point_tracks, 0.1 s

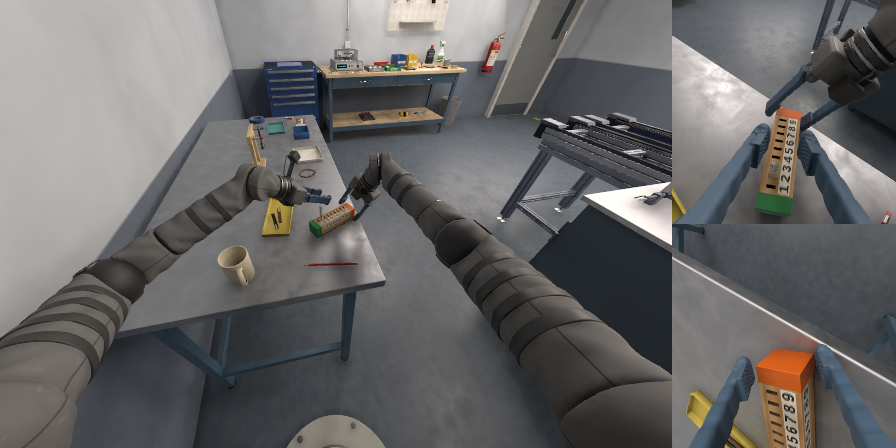R 54 -60 873, -31 44 84, 62 76 -16, 70. L -47 -91 746, 61 4 79, 68 50 -54, 32. Camera 582, 0 -73 -68
0: (361.6, 190.5, 0.772)
1: (341.6, 199.1, 0.881)
2: (356.2, 216.5, 0.866)
10: (293.9, 189.9, 0.650)
11: (326.1, 199.1, 0.732)
12: (316.1, 192.3, 0.760)

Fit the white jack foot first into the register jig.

0: (360.8, 190.5, 0.769)
1: (341.2, 198.7, 0.879)
2: (355.6, 216.5, 0.863)
10: (291.5, 193.8, 0.659)
11: (323.9, 202.9, 0.739)
12: (314.3, 195.9, 0.767)
